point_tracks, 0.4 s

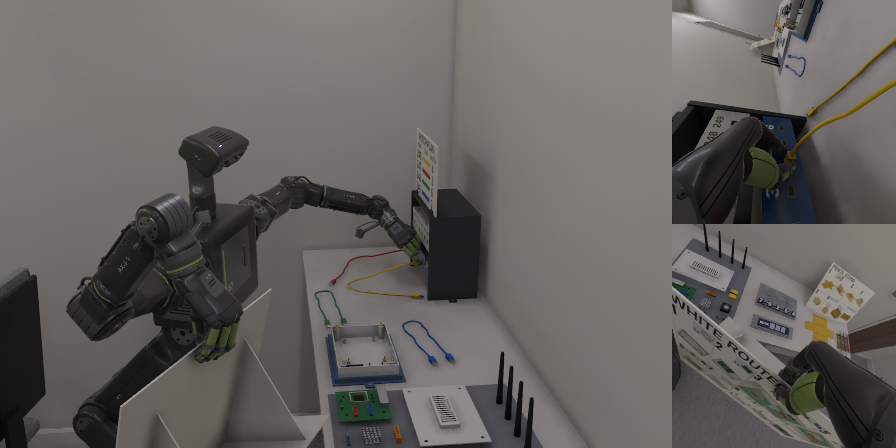R -200 197 1095, -24 89 38, 93 33 -17, 0, tips 15 37 124, 20 49 125, 4 49 123, -12 46 121, -28 48 109. L 260 117 2231, 63 76 18, -10 -14 98, 0, tips 17 -39 123, 16 -61 125, 7 -45 62, -10 -43 55, -22 -42 50. Base. Camera 905, -2 -95 -32
0: (222.4, 282.4, 1.049)
1: (202.9, 345.3, 1.097)
2: (214.3, 349.8, 1.093)
3: (0.015, 0.037, 0.124)
4: (0.020, 0.049, 0.125)
5: (0.004, 0.049, 0.123)
6: (-0.012, 0.046, 0.121)
7: (-0.028, 0.048, 0.109)
10: (392.7, 231.3, 2.209)
11: (415.1, 258.8, 2.240)
12: (416.4, 260.0, 2.221)
13: (0.017, -0.039, 0.123)
14: (0.016, -0.061, 0.125)
15: (0.007, -0.045, 0.062)
16: (-0.010, -0.043, 0.055)
17: (-0.022, -0.042, 0.050)
base: (0.000, 0.000, 0.000)

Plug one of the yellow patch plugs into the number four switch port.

0: (224.3, 281.6, 1.049)
1: (204.6, 344.5, 1.097)
2: (216.0, 349.1, 1.094)
3: (0.013, 0.060, 0.113)
4: (0.019, 0.033, 0.117)
5: (0.004, 0.046, 0.122)
6: (-0.011, 0.042, 0.119)
10: (391.1, 231.9, 2.209)
11: (413.2, 259.5, 2.241)
12: (414.6, 260.7, 2.221)
13: (0.021, -0.072, 0.105)
14: (0.023, -0.023, 0.104)
15: (0.007, -0.045, 0.063)
17: (-0.021, -0.042, 0.051)
base: (0.000, 0.000, -0.001)
